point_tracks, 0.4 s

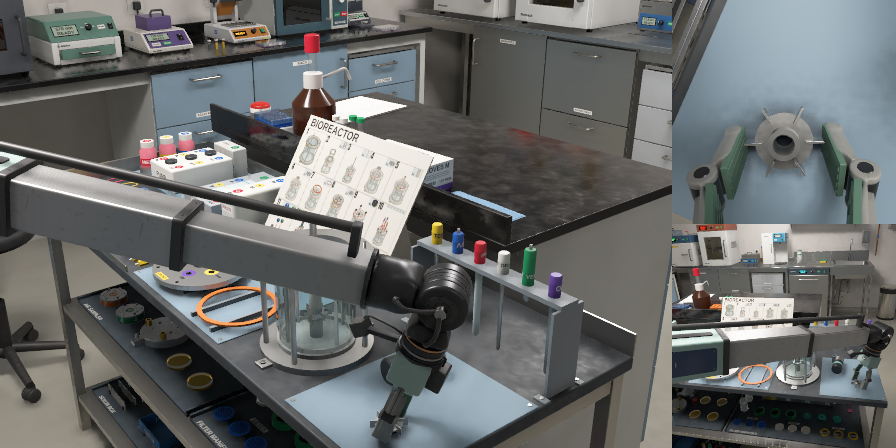R 80 285 1150, -28 83 48, 41 -35 84, 55. Base. Camera 1501, -2 -93 -38
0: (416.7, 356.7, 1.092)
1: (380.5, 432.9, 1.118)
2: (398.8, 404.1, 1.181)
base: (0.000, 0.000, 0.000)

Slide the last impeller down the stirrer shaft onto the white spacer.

0: (417.0, 349.0, 1.087)
1: (381.8, 423.8, 1.118)
2: (397.8, 398.9, 1.173)
